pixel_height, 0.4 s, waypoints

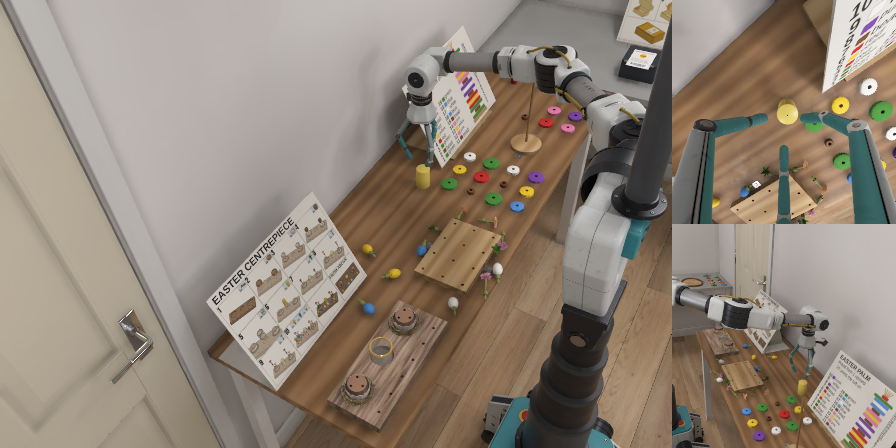R 136 1264 1530, 0 100 -1, 98 0 -18, 57, tips 0 -35 199, 30 18 199, -30 18 200. Base. Camera 1388, -7 70 71, 100 10 0

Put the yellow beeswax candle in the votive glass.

R422168067500501500500t500500500i500500500m500500499 B500500500
